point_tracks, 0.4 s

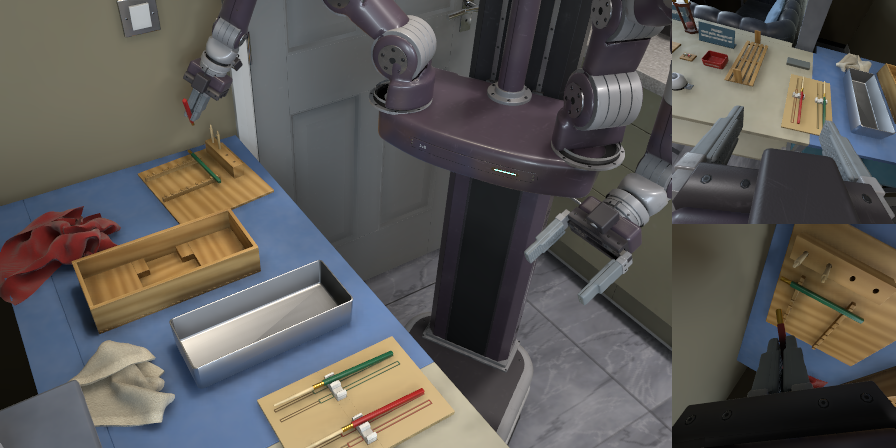R -339 -263 1556, -48 73 49, 83 55 -2, 8. L 334 73 984, -74 67 -7, -56 -55 62, 94. Base. Camera 971, 0 -76 -65
0: (211.2, 69.5, 1.497)
1: (187.0, 109.0, 1.556)
2: (196.7, 115.4, 1.556)
10: (614.5, 218.2, 0.991)
11: (529.5, 250.2, 1.019)
12: (588.0, 295.5, 0.948)
base: (0.000, 0.000, 0.000)

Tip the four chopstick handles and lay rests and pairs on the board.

0: (238.1, 60.9, 1.541)
1: (207.2, 99.7, 1.574)
2: (211.4, 104.2, 1.564)
10: (614.6, 218.0, 0.992)
11: (529.6, 250.0, 1.019)
12: (588.1, 295.4, 0.948)
